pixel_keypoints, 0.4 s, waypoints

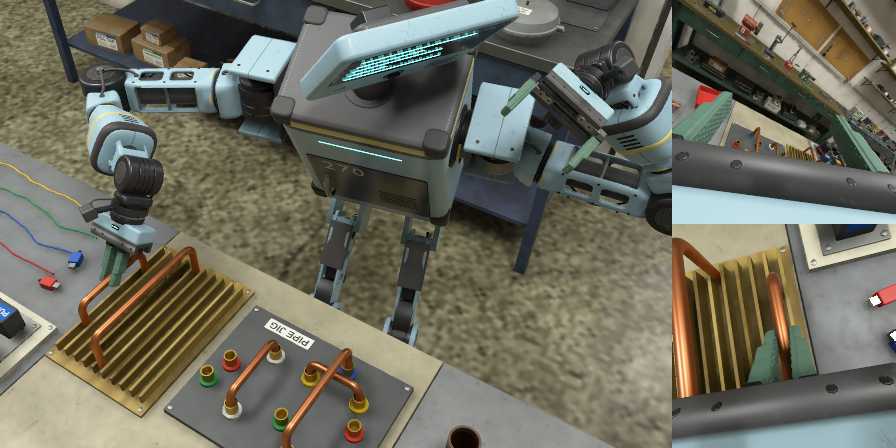R -430 102 1298, -32 92 23, -85 -39 36, 14. L 295 -127 981, -64 59 -49, -71 -70 9, 110. Base. Camera 1064, 1 -71 -71

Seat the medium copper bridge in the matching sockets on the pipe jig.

R285447448275543449267537445 L740307500 B500500500
